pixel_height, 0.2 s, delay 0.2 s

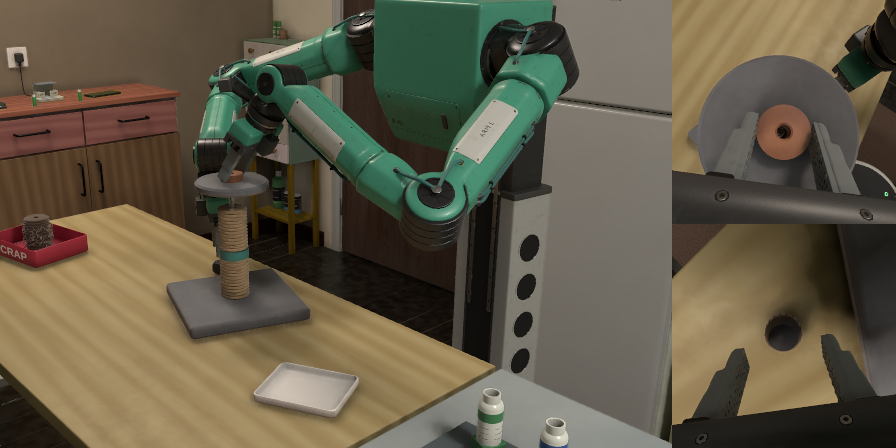R -258 596 1633, 1 100 0, 25 0 -97, 60. L -196 376 1449, -48 83 27, 48 0 88, 42. Base. Camera 659, 0 32 95, 100 0 0

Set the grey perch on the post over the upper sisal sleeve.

R218245064 L232174275500500500494 B500500500
